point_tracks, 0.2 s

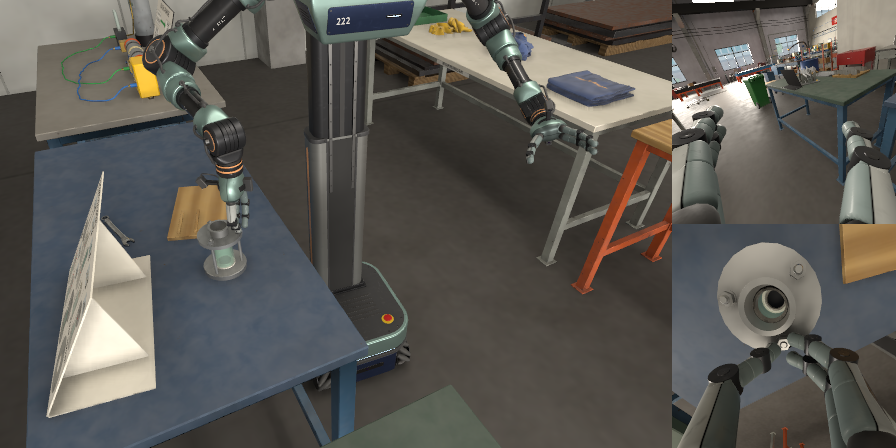R -235 2 1132, 0 80 60, 7 -60 80, 6, tips 0 -12 146, 12 12 147, -12 10 146. L 564 -179 1173, -5 66 -75, -96 18 22, 126, tips 0 75 145, 12 -74 147, -12 -74 147. Base. Camera 808, 0 -80 -60
0: (230.9, 181.4, 1.060)
1: (236.4, 226.9, 1.122)
2: (238.9, 220.5, 1.142)
3: (0.000, -0.012, 0.146)
4: (0.012, 0.012, 0.147)
5: (-0.012, 0.010, 0.146)
10: (546.1, 127.6, 1.263)
11: (529.4, 157.7, 1.189)
12: (591.4, 145.2, 1.157)
13: (0.000, 0.075, 0.145)
14: (0.012, -0.074, 0.147)
15: (-0.012, -0.074, 0.147)
base: (0.000, 0.000, 0.000)

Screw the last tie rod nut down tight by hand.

0: (230.1, 182.1, 1.059)
1: (234.1, 226.5, 1.124)
2: (239.8, 222.3, 1.138)
3: (0.000, -0.005, 0.143)
4: (0.012, 0.004, 0.144)
10: (546.0, 127.5, 1.263)
11: (529.3, 157.7, 1.189)
12: (591.4, 145.2, 1.157)
